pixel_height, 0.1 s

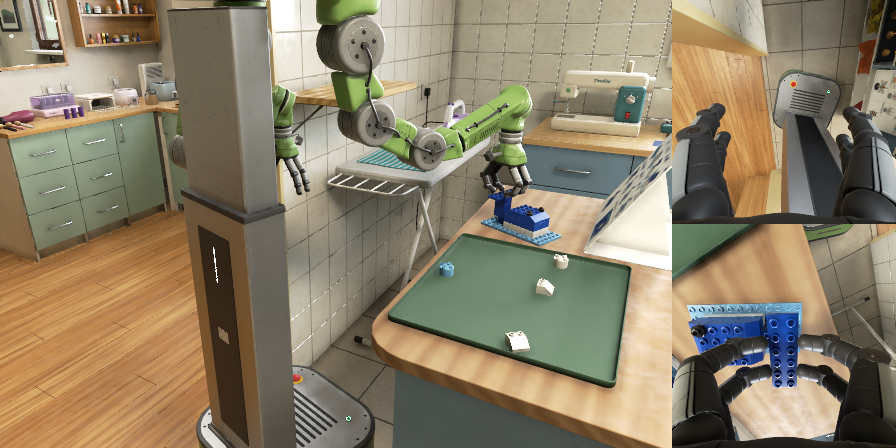R 462 462 1336, 0 100 0, -57 0 82, 28, tips 18 -23 129, 18 21 130, -18 21 131, -18 -21 130. L -164 471 1478, 0 100 0, 80 0 -59, 126, tips 18 74 147, 18 -74 147, -18 -74 147, -18 74 147. Base. Camera 549, 0 38 93, 100 1 0

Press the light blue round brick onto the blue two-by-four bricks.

R502194087500500500506t500497501i500504501m500505500r500495500 L284184078500500500500 B500500500
